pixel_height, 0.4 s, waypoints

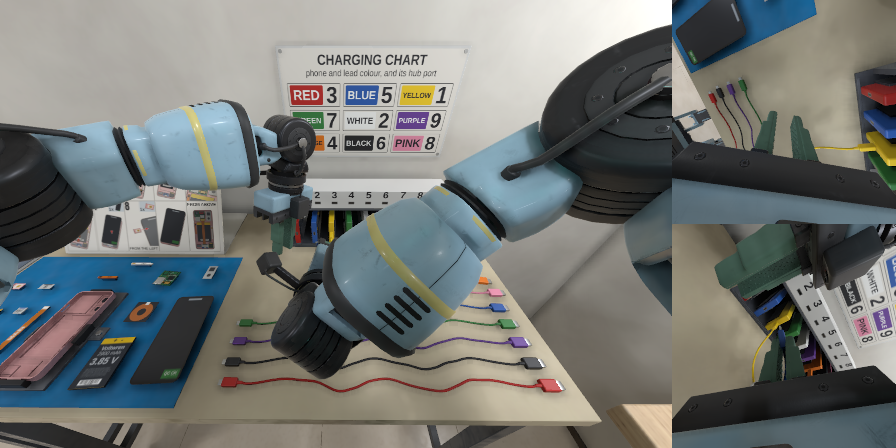R -21 315 327, 3 29 96, 34 -90 26, 7. L -110 315 342, -15 97 -21, 50 26 83, 21. Base. Head 0 37. Camera 426, 0 61 80, 100 0 0

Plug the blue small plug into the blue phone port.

R329238114485521533493 L230265086516463494500 B500500500
